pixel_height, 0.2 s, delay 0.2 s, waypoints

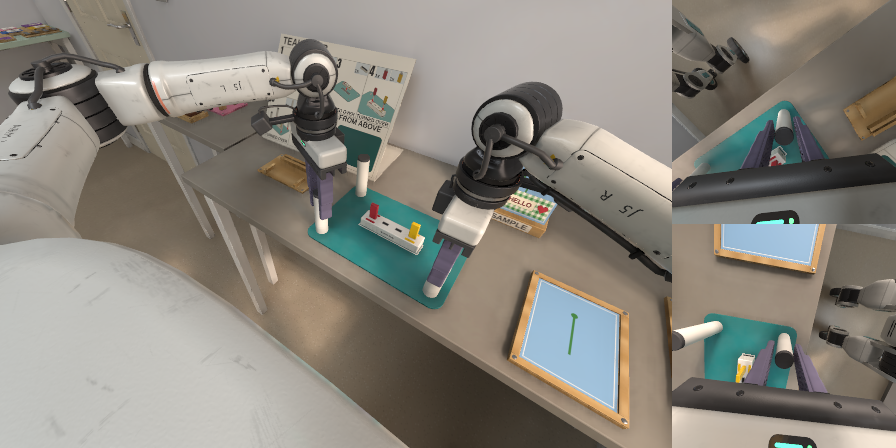R 177 388 261, 0 100 0, -57 0 -82, 36. L -32 389 416, 0 100 0, -45 0 89, 36. Base. Camera 466, 0 73 68, 100 0 0

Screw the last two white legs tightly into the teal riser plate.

R440267079500454500500 L319205077500454500500 B501500500
